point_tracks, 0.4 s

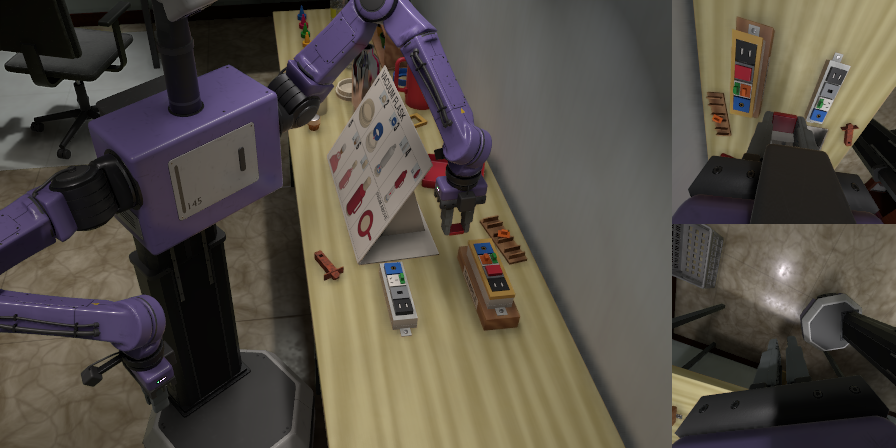R -317 311 1216, 0 75 66, -68 -49 55, 13. L 254 4 1460, 1 74 67, -98 13 -13, 32. Base. Camera 1185, 0 -75 -67
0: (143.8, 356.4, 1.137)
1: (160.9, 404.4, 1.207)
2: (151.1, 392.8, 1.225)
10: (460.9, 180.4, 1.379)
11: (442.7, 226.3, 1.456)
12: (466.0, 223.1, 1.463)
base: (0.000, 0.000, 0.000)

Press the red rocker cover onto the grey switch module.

0: (143.7, 356.5, 1.137)
1: (160.8, 404.4, 1.207)
2: (151.1, 392.8, 1.225)
10: (415.2, 209.3, 1.384)
11: (406.2, 252.6, 1.463)
12: (415.6, 251.6, 1.465)
